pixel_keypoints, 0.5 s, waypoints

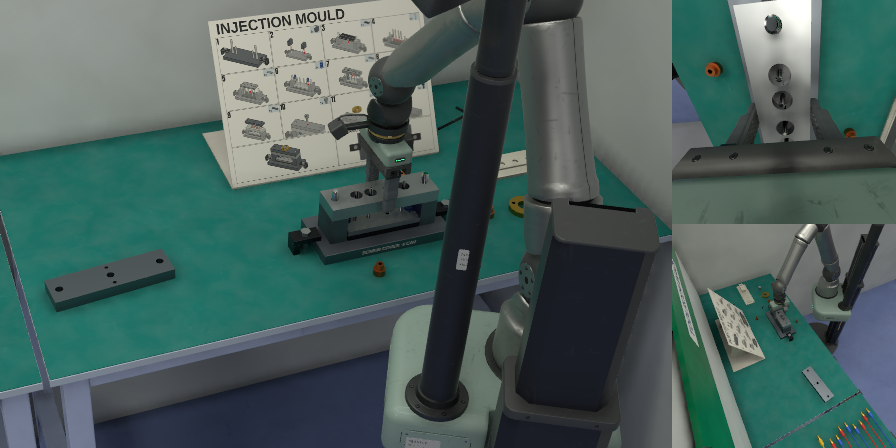R 75 -52 1866, -6 79 61, -38 -58 72, 58. Base. Camera 1173, 7 -79 -61

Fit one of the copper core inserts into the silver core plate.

R549366501554477498531433503 B500500500
